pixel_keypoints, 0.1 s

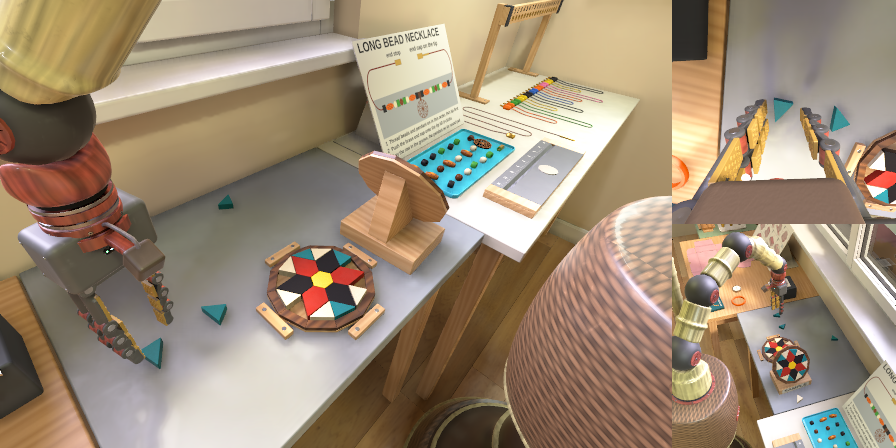R -240 128 423, -6 76 64, 48 -54 69, 41. Camera 1202, 5 -77 -64

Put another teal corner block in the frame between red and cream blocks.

R274557511287685509329629508
